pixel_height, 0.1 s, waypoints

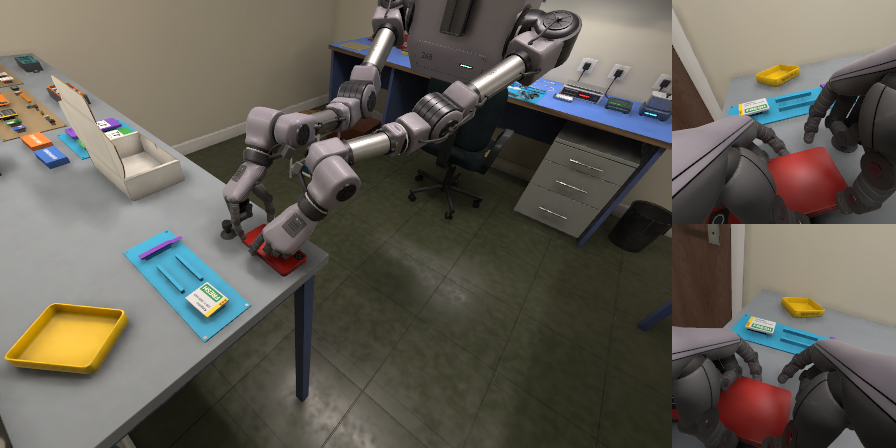R -145 484 521, 25 94 -23, -75 4 -66, 41, tips 12 8 123, 24 85 127, 5 44 74, -11 40 66, -27 37 60. L -110 509 487, -34 89 31, 59 -5 80, 43, tips 15 -6 124, 24 -83 125, 5 -45 63, -12 -43 56, -28 -40 51. Base. Camera 521, 5 67 74, 100 -8 0

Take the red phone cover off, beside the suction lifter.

R256225032500500500499t501501500i500500499m500500500r500500500l500500500 L270244008500499500485t503452488i496544486m500500500r500501500l500500500 B501500500
